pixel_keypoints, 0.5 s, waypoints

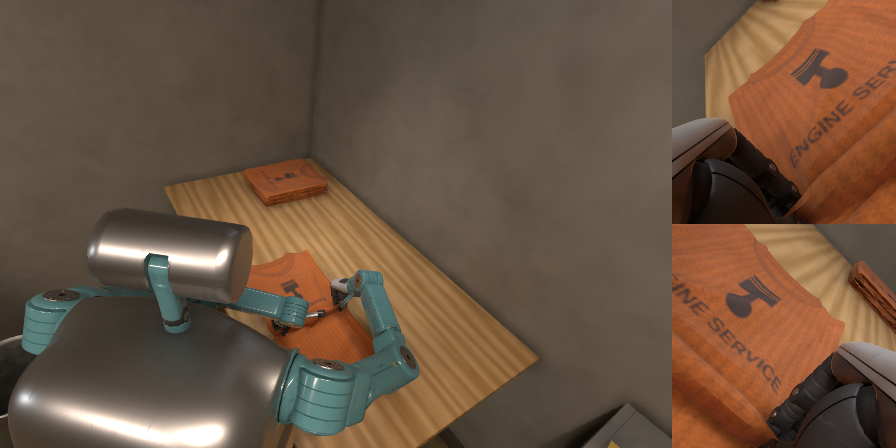R 6 269 1274, -9 80 59, -53 -54 65, 2, tips 15 31 125, 21 48 125, 4 49 126. L -168 321 1175, -10 80 60, 53 55 -65, 2, tips 15 -32 125, 22 -49 125, 4 -49 126. Base. Camera 1788, 10 -80 -59

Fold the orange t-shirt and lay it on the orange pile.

R504577499502618501500614496t505540482i497476486m501486492 L445612498445654501443649496t505457480i496526486m501515492 B500500500
